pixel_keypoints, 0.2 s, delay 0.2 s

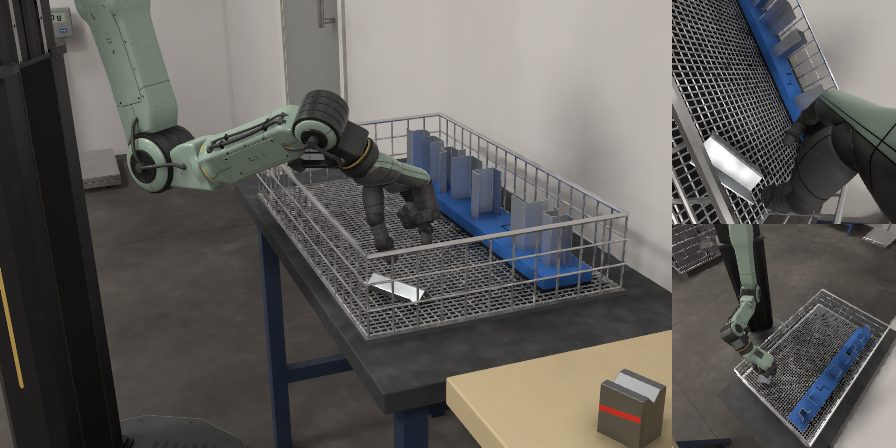R 115 32 1383, 27 95 16, 72 -30 63, 41, tips 19 15 148, 20 97 150, 8 52 90, -13 48 79. Base. Camera 644, -4 -93 -36

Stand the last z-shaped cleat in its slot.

R547439498550557497576538501t500501500i500500500m500500499r500500499 B500500500
